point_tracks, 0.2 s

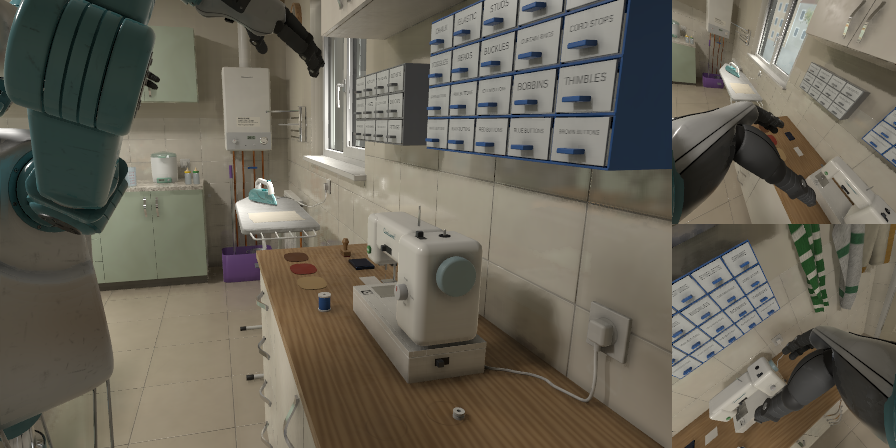R -71 -247 671, 32 34 88, 81 39 -44, 90, tips 15 -6 124, 21 99 126, 4 100 125. L -420 -321 998, 88 47 4, -2 13 -99, 96, tips 15 12 123, 21 -106 124, 4 -106 125. Camera 503, 0 -98 -21
0: (245.8, -11.2, 0.565)
1: (258.9, 45.0, 0.696)
2: (316.2, 62.4, 0.647)
3: (0.015, -0.006, 0.124)
4: (0.021, 0.099, 0.126)
5: (0.004, 0.100, 0.125)
10: (91.3, 48.1, 0.992)
11: (129.0, 69.6, 0.940)
12: (152.5, 79.7, 1.055)
13: (0.015, 0.012, 0.123)
14: (0.021, -0.106, 0.124)
15: (0.004, -0.106, 0.125)

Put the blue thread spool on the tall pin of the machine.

0: (259.7, 12.1, 0.592)
1: (266.3, 66.3, 0.716)
2: (315.4, 79.1, 0.684)
3: (0.015, 0.006, 0.124)
4: (0.021, 0.088, 0.126)
5: (0.004, 0.088, 0.125)
10: (91.5, 48.1, 0.992)
11: (129.3, 69.7, 0.940)
12: (152.7, 79.8, 1.055)
